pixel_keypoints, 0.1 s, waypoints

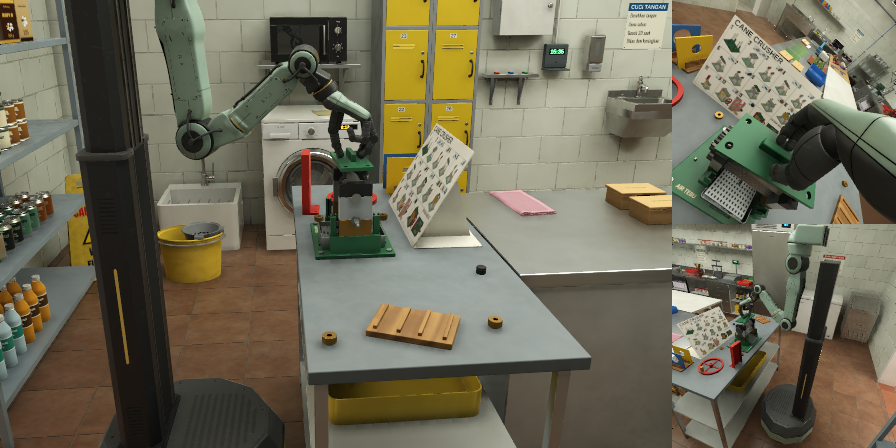R 39 -189 1574, -1 94 34, 99 -5 15, 34, tips 20 29 148, 31 82 150, 8 82 150, -13 48 80. Base. Camera 1460, 0 -94 -33

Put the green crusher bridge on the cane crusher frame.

R515322500505391500523390499t499504500i500496500m500495500r500500500 B500500500
